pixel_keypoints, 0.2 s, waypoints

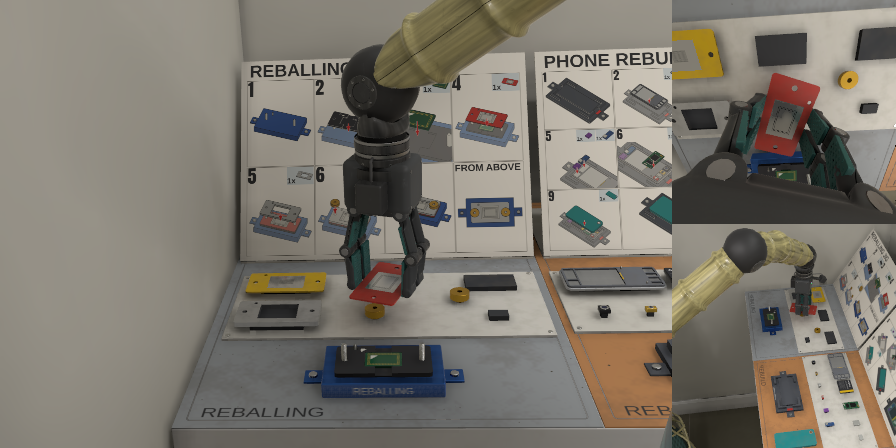R 60 59 990, 5 92 38, 92 11 -38, 56. Camera 487, -4 -93 -37

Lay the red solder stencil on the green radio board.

R543447467517594452575586485
